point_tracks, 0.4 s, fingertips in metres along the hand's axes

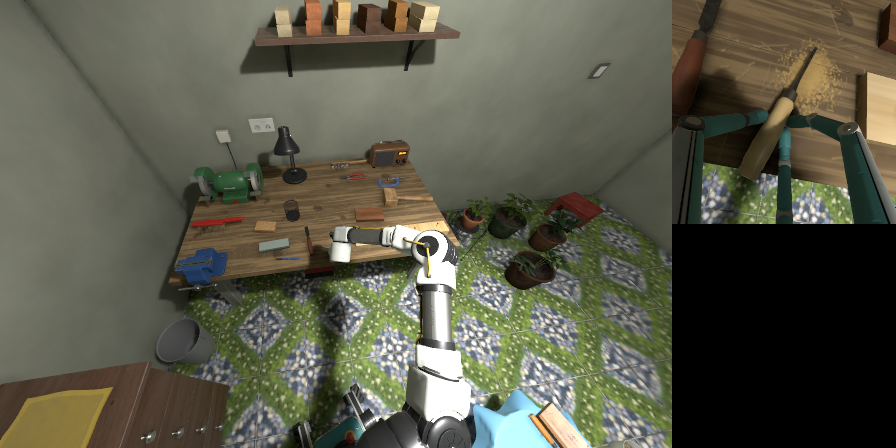R 1 136 1148, -5 9 99, 99 16 4, 17, tips 0 -29 198, 8 4 200, -5 4 198. Base. Head -28 50. Camera 1732, 0 -64 -77
0: (336.6, 250.3, 1.028)
1: (331.6, 249.0, 1.147)
2: (338.7, 250.1, 1.148)
3 thumb: (0.000, -0.029, 0.198)
4 index: (0.008, 0.004, 0.200)
5 middle: (-0.005, 0.004, 0.198)
base: (0.000, 0.000, 0.000)
head: (-0.487, 0.873)

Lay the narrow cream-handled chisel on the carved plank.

0: (338.8, 242.9, 0.981)
1: (334.6, 242.5, 1.100)
2: (339.6, 243.3, 1.101)
3 thumb: (0.000, -0.018, 0.196)
4 index: (0.006, 0.004, 0.199)
5 middle: (-0.005, 0.006, 0.200)
